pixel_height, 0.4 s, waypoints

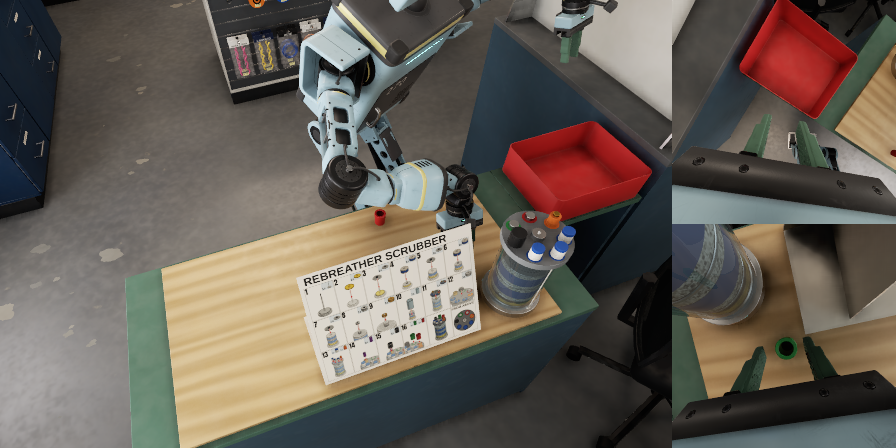R 292 996 699, 11 94 -32, -95 0 -32, 53. L 635 710 1162, 16 97 -20, -77 0 -63, 36. Base. Camera 1084, -4 78 62, 100 5 0

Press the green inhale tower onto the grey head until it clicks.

R457253062500500500500 L568054374
